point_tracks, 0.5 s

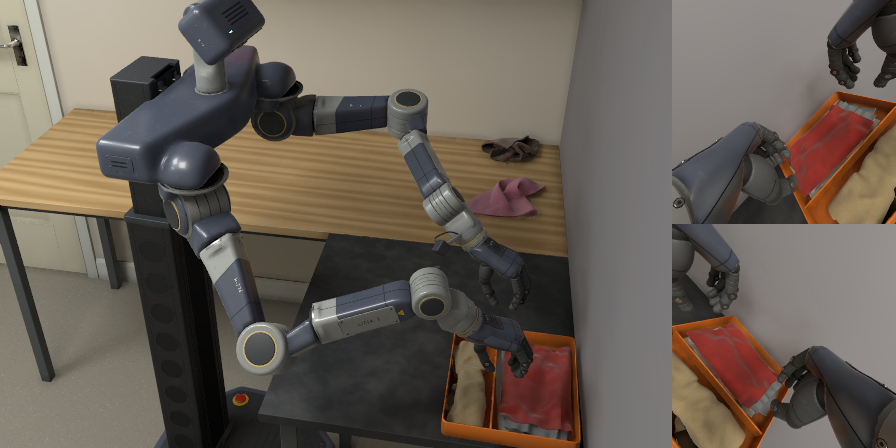R 305 259 1401, 18 83 53, 98 -19 -3, 25, tips 15 27 124, 21 66 125, 4 67 125, -12 67 122, -28 69 109. L 344 159 1557, 17 87 47, -87 -10 49, 25, tips 15 -27 124, 21 -67 125, 4 -67 125, -13 -67 122, -28 -69 109. Base. Camera 1129, -1 -84 -54
0: (496.8, 313.7, 1.337)
1: (488.9, 365.8, 1.402)
2: (513.1, 361.3, 1.400)
3: (0.015, 0.027, 0.124)
4: (0.021, 0.066, 0.125)
5: (0.004, 0.067, 0.125)
6: (-0.012, 0.067, 0.122)
7: (-0.028, 0.069, 0.109)
10: (499.3, 250.8, 1.500)
11: (492.5, 299.1, 1.568)
12: (514.0, 302.3, 1.546)
13: (0.015, -0.027, 0.124)
14: (0.021, -0.067, 0.125)
15: (0.004, -0.067, 0.125)
16: (-0.013, -0.067, 0.122)
17: (-0.028, -0.069, 0.109)
base: (0.000, 0.000, 0.000)

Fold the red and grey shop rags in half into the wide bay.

0: (466.3, 306.3, 1.319)
1: (454.6, 358.3, 1.386)
2: (479.4, 356.0, 1.384)
7: (-0.027, 0.070, 0.109)
10: (473.4, 232.2, 1.517)
11: (463.0, 280.3, 1.585)
12: (484.4, 284.0, 1.566)
